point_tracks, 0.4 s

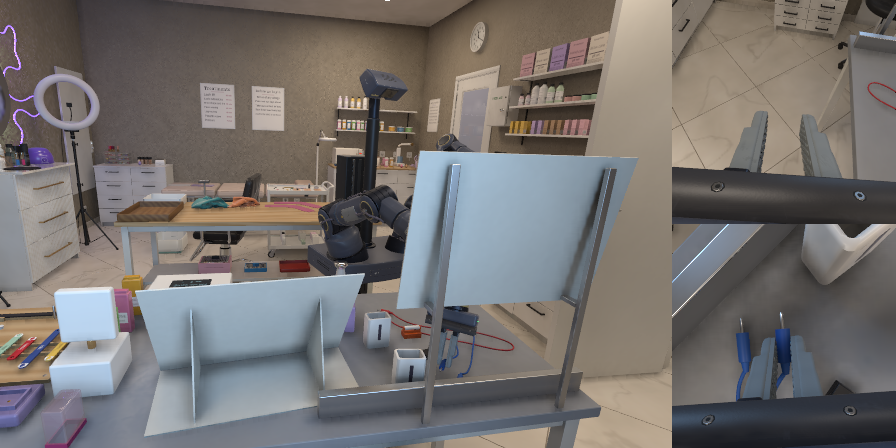R 251 317 859, -23 97 -11, -87 -15 46, 11. L 648 -30 1275, 21 75 -63, -96 3 -28, 27. Base. Camera 545, 4 -97 -25
0: (453.0, 308.1, 0.872)
1: (449.8, 361.5, 0.852)
2: (436.4, 357.2, 0.867)
10: (505.6, 190.3, 1.351)
11: (517.4, 214.5, 1.268)
12: (528.6, 214.1, 1.281)
base: (0.000, 0.000, 0.000)

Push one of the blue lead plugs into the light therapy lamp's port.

0: (458.6, 284.1, 0.898)
1: (453.8, 335.1, 0.868)
2: (445.1, 332.8, 0.877)
10: (505.6, 190.3, 1.350)
11: (517.4, 214.5, 1.268)
12: (528.5, 214.1, 1.281)
base: (0.000, 0.000, 0.001)
